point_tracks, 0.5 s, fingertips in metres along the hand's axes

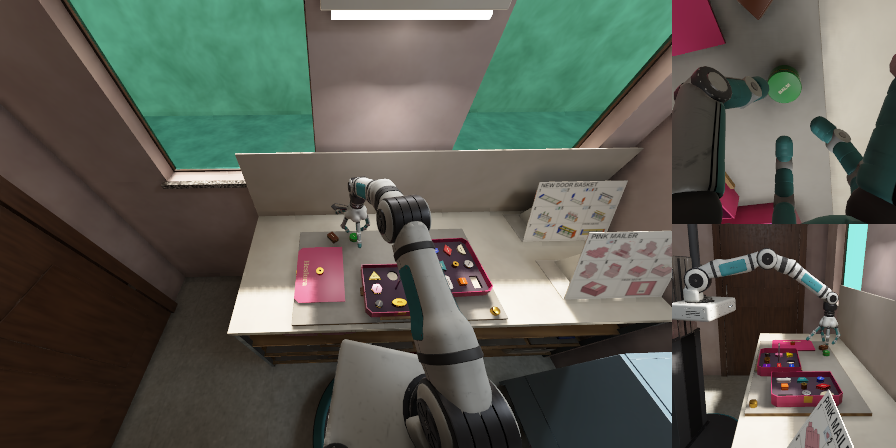R 88 17 1067, 0 66 75, 90 -32 29, 52, tips 0 -34 147, 112 -36 129, 20 28 147, -20 28 147, -113 -37 129. Base. Camera 921, 0 -65 -76
0: (355.2, 208.8, 0.977)
1: (346.7, 229.1, 1.056)
2: (360.1, 224.2, 1.077)
3 thumb: (0.000, -0.034, 0.147)
4 index: (0.112, -0.036, 0.129)
5 middle: (0.020, 0.028, 0.147)
6 ring: (-0.020, 0.028, 0.147)
7 little: (-0.113, -0.037, 0.129)
base: (0.000, 0.000, 0.000)

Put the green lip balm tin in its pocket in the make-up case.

0: (355.4, 210.8, 0.984)
1: (346.9, 230.8, 1.065)
2: (360.2, 225.7, 1.085)
